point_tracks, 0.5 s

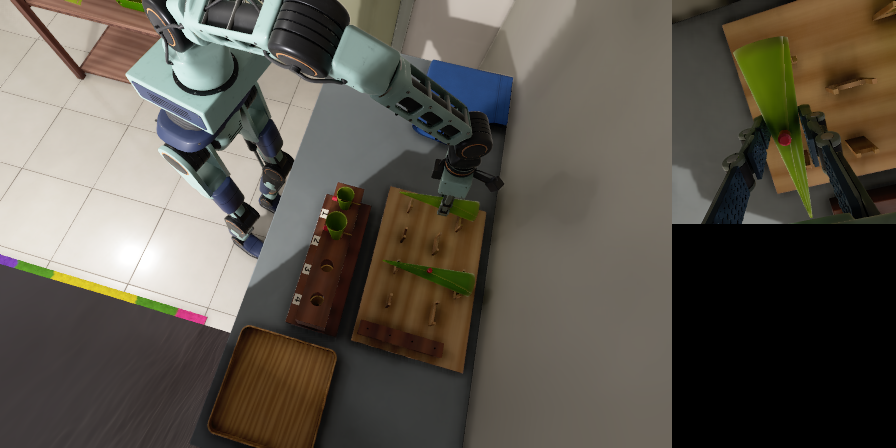R 279 -56 933, 10 38 92, -28 90 -34, 35. Base. Camera 950, 4 -35 -94
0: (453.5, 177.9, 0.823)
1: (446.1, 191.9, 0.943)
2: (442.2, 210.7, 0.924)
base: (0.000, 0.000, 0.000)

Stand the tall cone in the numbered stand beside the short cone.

0: (447.8, 157.8, 0.732)
1: (455.8, 176.6, 0.841)
2: (453.6, 197.4, 0.822)
